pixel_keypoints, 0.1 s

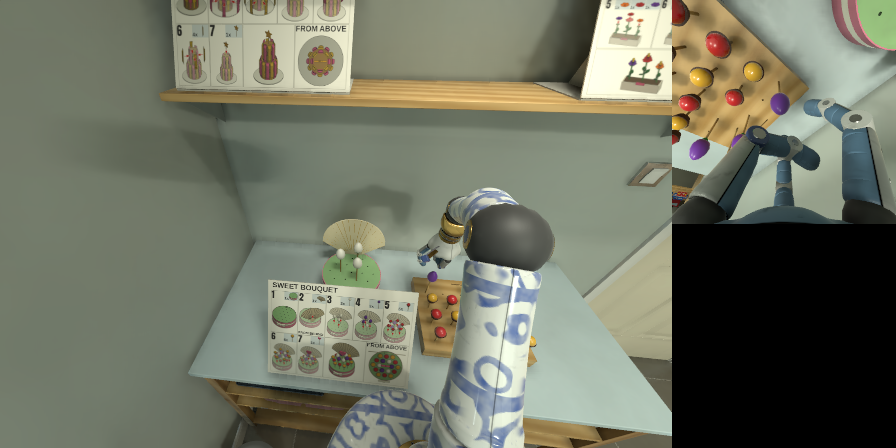R 327 140 802, 2 69 72, -11 -71 69, 48, tips 0 28 102, 29 17 146, -29 17 146. Base. Camera 1628, 0 -77 -64

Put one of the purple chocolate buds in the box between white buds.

R613530499606579493597550502t500500500i500500500m500500500
